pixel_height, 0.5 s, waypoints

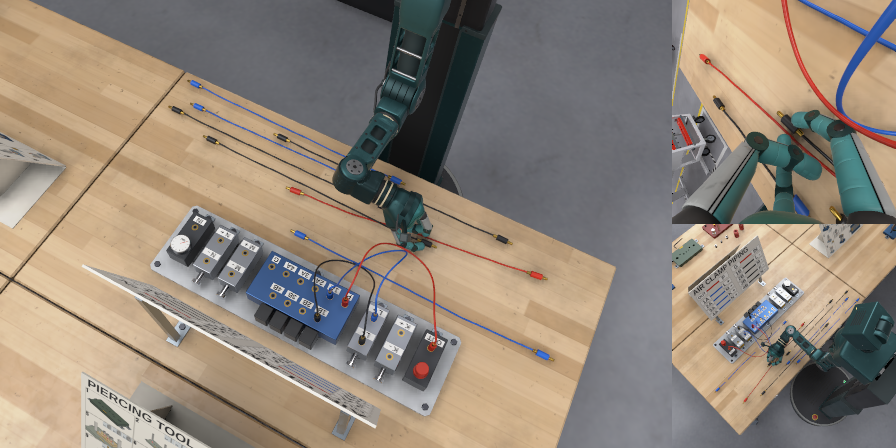R 236 1204 560, 56 79 -25, -72 61 33, 30, tips 0 30 106, 17 10 153, -18 10 152. Base. Camera 1233, 2 90 44, 100 -2 0

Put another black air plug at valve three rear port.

R424244023500500500501t500500500i500500500m500500500 B500500500
